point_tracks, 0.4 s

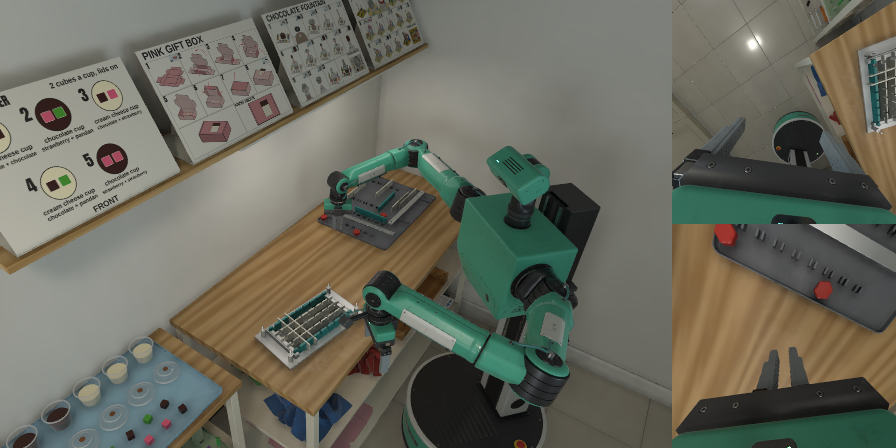R 6 8 2069, -2 81 58, 100 1 2, 15. L 102 320 1279, -2 81 59, -25 -58 78, 110. Base. Camera 1329, 2 -81 -59
0: (337.2, 200.5, 1.999)
1: (332.3, 224.8, 2.068)
2: (340.8, 224.9, 2.069)
10: (378.3, 315.8, 1.208)
11: (367.3, 329.8, 1.329)
12: (383.2, 369.1, 1.228)
base: (0.000, 0.000, 0.000)

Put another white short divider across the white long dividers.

0: (342.3, 187.8, 2.077)
1: (337.5, 211.2, 2.149)
2: (345.6, 212.0, 2.146)
10: (378.4, 315.7, 1.208)
11: (367.4, 329.7, 1.329)
12: (383.3, 369.1, 1.228)
